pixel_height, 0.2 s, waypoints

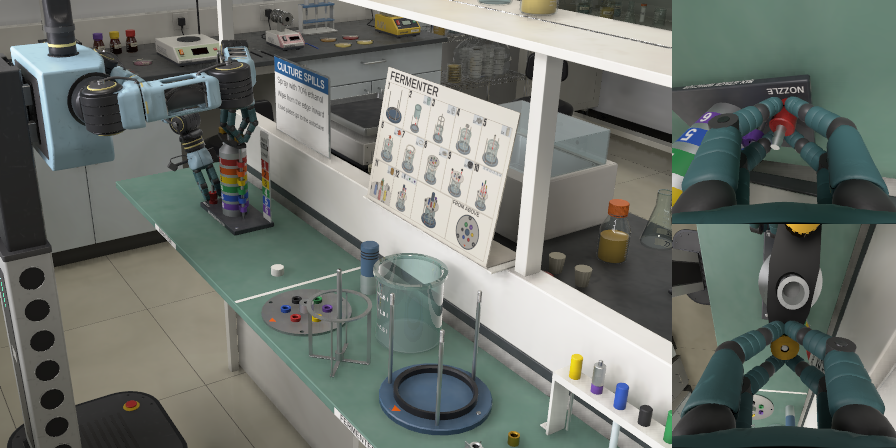R -258 673 2095, 0 100 0, 79 0 61, 0, tips 19 -6 131, 19 8 132, -19 8 132, -19 -6 131. L -358 882 2208, 31 94 -14, -29 24 93, 1, tips 19 8 131, 19 -9 131, -19 -9 131, -19 8 131. Base. Camera 925, 0 41 91, 100 0 0

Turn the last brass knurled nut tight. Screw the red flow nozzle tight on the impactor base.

R238135251500624499500t500530479i500459465m500460465r500539466 L211193043538617482499t500483492i500525486m500525486r500475485 B500500500
